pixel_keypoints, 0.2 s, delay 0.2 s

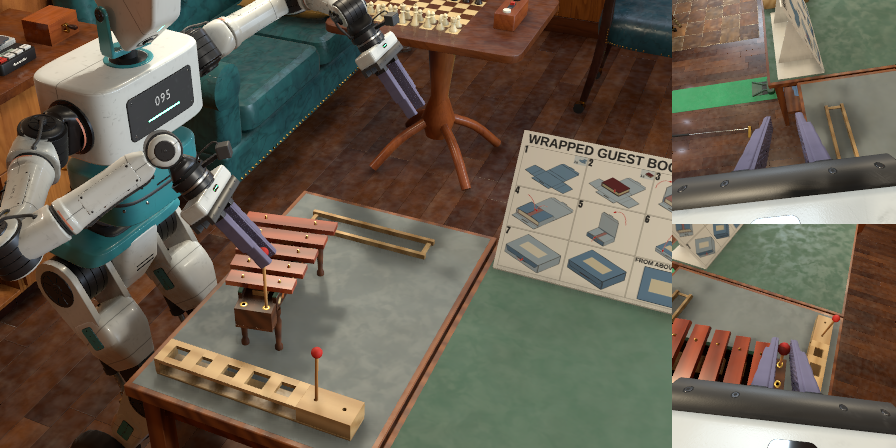R -126 55 1613, 64 70 31, -23 57 -79, 18. L 175 -262 2045, 56 79 22, -42 51 -75, 39. Base. Camera 1196, -1 -82 -57

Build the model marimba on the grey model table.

R383481504432545502426560506 B500500500
